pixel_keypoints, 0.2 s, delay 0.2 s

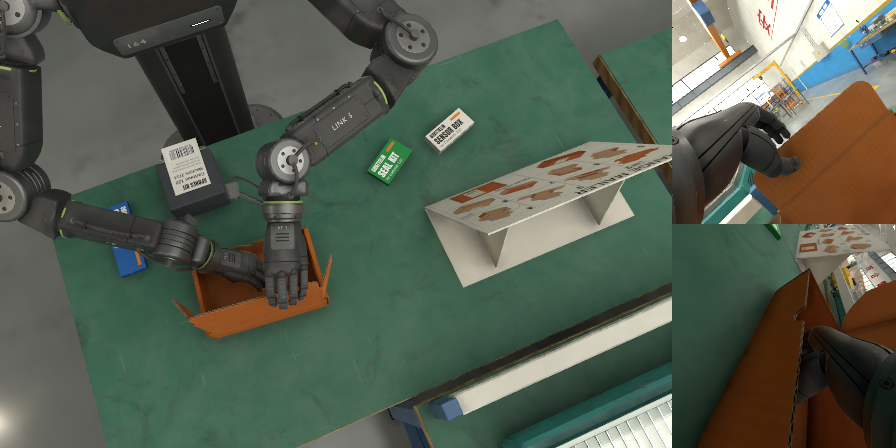R -186 111 1130, 4 55 84, 100 -9 1, 39, tips 12 14 105, 18 66 105, 3 65 105, -10 66 102, -23 67 92. L -92 105 846, -3 77 64, -7 -64 77, 28, tips 13 -20 104, 18 -60 105, 3 -61 105, -10 -59 102, -23 -61 92. Base. Camera 1927, 0 -30 -95

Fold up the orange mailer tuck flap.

R400539516395584515426579516t506498500i503504501m500500500r500500500l500500500 L438511514442591500442611516t500491500i500510500m500512500r500509500l500509500 B500500500
